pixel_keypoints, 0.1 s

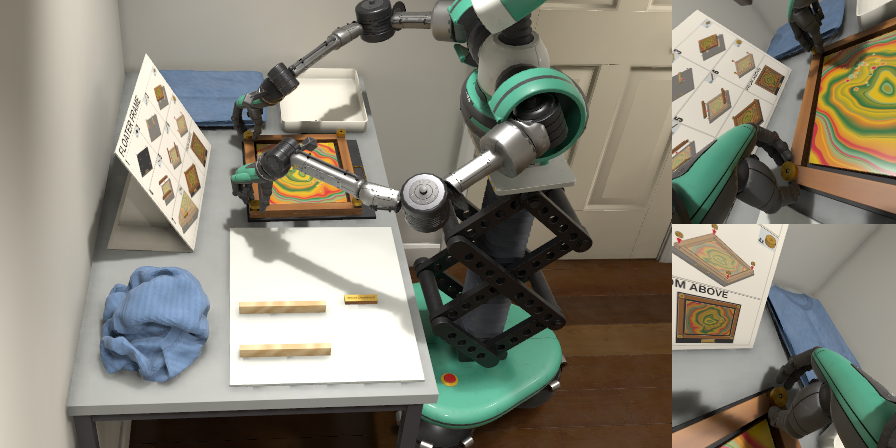R -227 -239 2253, -6 77 63, -75 -45 48, 31, tips 15 24 124, 24 70 125, 7 70 126, -10 39 64, -21 39 59. L -189 -52 2028, -6 78 63, 72 47 -51, 31, tips 15 -23 125, 24 -70 126, 7 -69 125, -9 -40 65, -22 -40 58. Base. Camera 1300, 7 -77 -63

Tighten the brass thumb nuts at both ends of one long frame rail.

R412302500423366503401358497t500500500i500500500m500499500r500500501l500500500 L419403501430470504408460498t500501500i500500500m500500500r500500501l501501502 B500500500
